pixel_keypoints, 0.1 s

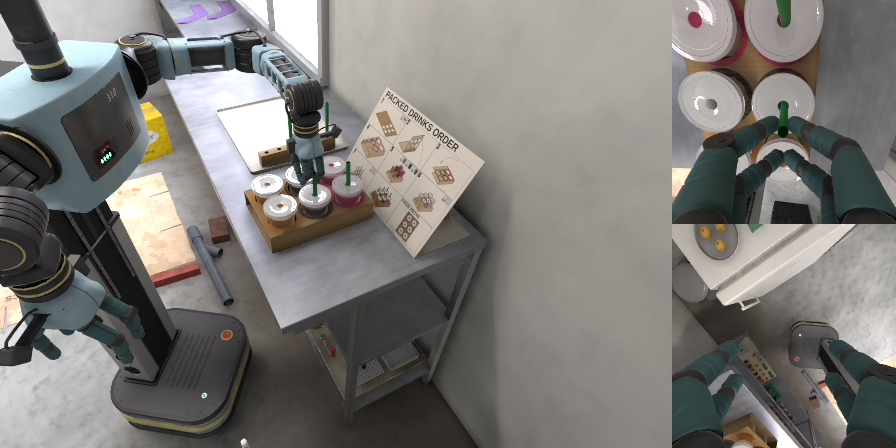R -334 163 557, -1 71 70, -100 -5 3, 84, tips 18 -50 132, 19 50 131, -19 50 131, -19 -50 131. L -71 -119 1030, -1 71 70, 46 63 -63, 5, tips 18 10 131, 19 -11 132, -19 -7 130, -19 7 130. Base. Camera 1698, 1 -71 -70

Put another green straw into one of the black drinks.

R219597500297676500224670500i500500500m500500500r500500500 L470368500475434498468423503t500502500i500498500m500498500r500502500 B500500500
